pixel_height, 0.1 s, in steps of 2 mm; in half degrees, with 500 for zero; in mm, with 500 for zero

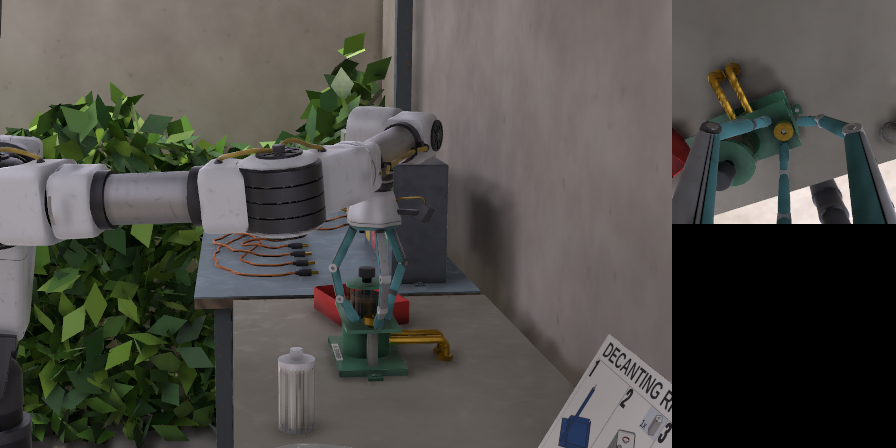R 60 434 1553, 0 100 0, -72 0 -69, 45, tips 0 -29 200, 25 15 200, -25 15 200. Camera 1377, 0 18 98, 100 0 0

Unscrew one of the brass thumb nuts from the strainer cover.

R368320471500514499501t500500500i500500500m500500500
